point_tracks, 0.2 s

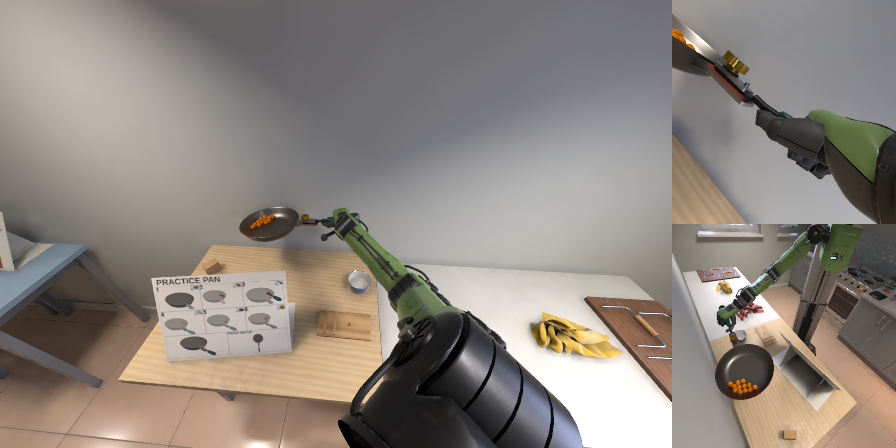R 18 12 927, 9 45 89, -20 -87 45, 0, tips 76 74 80, 20 41 63, 6 41 63, -11 37 59. Base. Head -46 40. Camera 853, 0 -77 -64
0: (337.2, 211.6, 0.820)
1: (340.0, 227.9, 0.922)
2: (339.0, 223.7, 0.932)
3: (0.076, 0.074, 0.080)
4: (0.020, 0.041, 0.063)
5: (0.006, 0.041, 0.063)
6: (-0.011, 0.037, 0.059)
base: (0.000, 0.000, 0.000)
head: (-0.795, 0.693)

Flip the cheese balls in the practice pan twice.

0: (337.1, 210.2, 0.817)
1: (339.5, 226.5, 0.920)
2: (338.5, 222.3, 0.929)
3: (0.068, 0.090, 0.062)
4: (0.021, 0.044, 0.057)
5: (0.006, 0.041, 0.062)
6: (-0.011, 0.039, 0.058)
head: (-0.797, 0.694)
